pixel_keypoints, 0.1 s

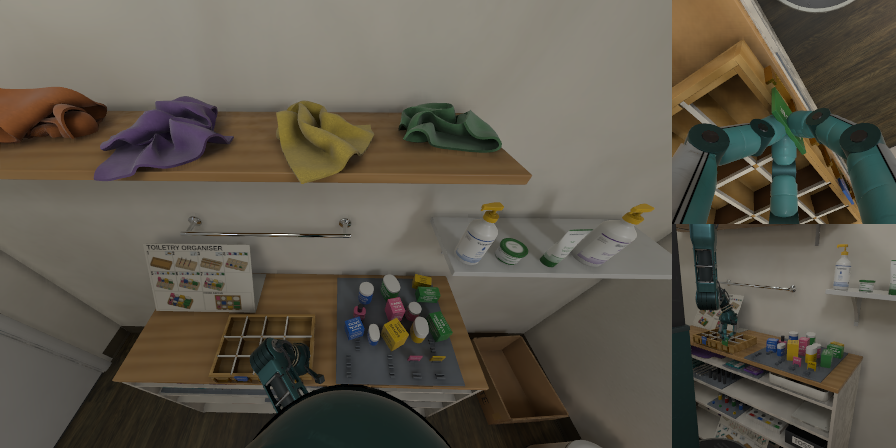R -139 481 738, -15 75 64, -86 22 -46, 0, tips 0 -7 151, 10 6 153, -6 3 151. Base. Head 8 44. Camera 943, 0 -72 -69

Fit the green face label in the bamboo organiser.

R457699504462715510450724498t500518488i472484478m524486480
